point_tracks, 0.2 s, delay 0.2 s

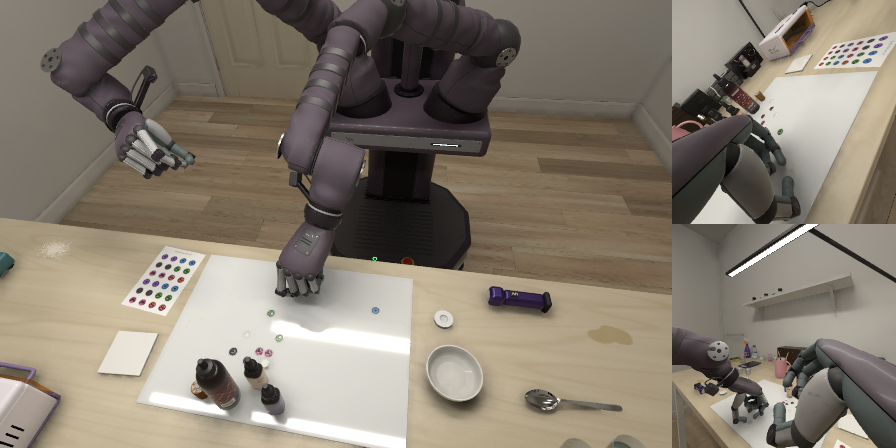R -256 -102 648, 79 57 24, 7 30 -95, 11, tips 16 23 121, 16 62 123, 6 35 80, -9 32 70, -22 32 62. L -61 115 702, 5 68 74, 61 -60 51, 5, tips 16 -26 122, 16 -58 122, 7 -35 79, -9 -32 70, -22 -32 63. Camera 1338, -4 -68 -73
0: (129.1, 123.0, 0.619)
1: (193.9, 164.3, 0.663)
2: (188.7, 167.0, 0.634)
3: (0.016, 0.023, 0.121)
4: (0.016, 0.062, 0.123)
5: (0.006, 0.035, 0.080)
6: (-0.009, 0.032, 0.070)
7: (-0.022, 0.032, 0.062)
10: (295.5, 243.3, 0.614)
11: (307.8, 278.3, 0.709)
12: (299.2, 287.3, 0.696)
13: (0.016, -0.026, 0.122)
14: (0.016, -0.058, 0.122)
15: (0.007, -0.035, 0.079)
16: (-0.009, -0.032, 0.070)
17: (-0.022, -0.032, 0.063)

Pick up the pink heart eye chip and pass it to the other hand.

0: (129.1, 123.0, 0.619)
1: (194.0, 164.2, 0.663)
2: (188.7, 166.9, 0.634)
4: (0.015, 0.061, 0.123)
7: (-0.022, 0.032, 0.063)
10: (295.5, 245.8, 0.620)
11: (307.8, 280.1, 0.715)
12: (299.2, 289.1, 0.702)
15: (0.006, -0.035, 0.079)
17: (-0.023, -0.032, 0.063)
